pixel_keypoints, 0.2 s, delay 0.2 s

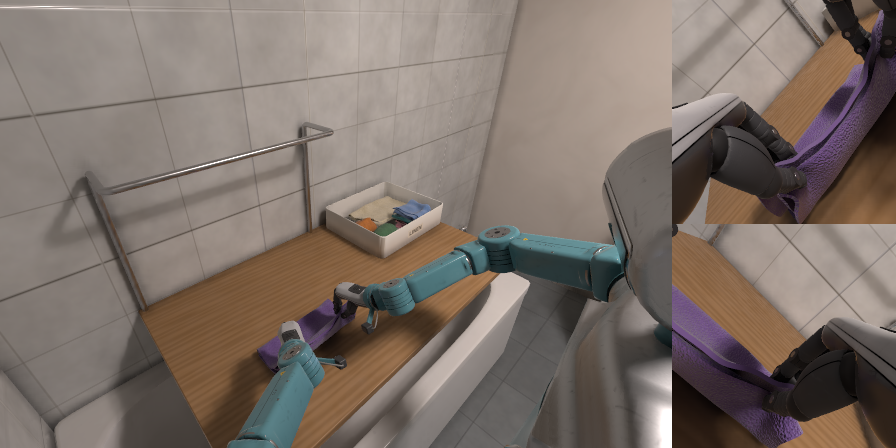R 12 244 933, -23 69 69, -69 -61 38, 3, tips 15 34 126, 22 52 126, 3 53 127. L -108 311 825, -11 65 75, 35 74 -58, 4, tips 15 -33 126, 21 -52 126, 3 -51 126. Base. Camera 762, -1 -86 -51

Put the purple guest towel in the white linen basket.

R506565498497607499494601496t501517495i499492497m502493497 L445625496447663498445654493t501483495i499512495m501506497 B500500500
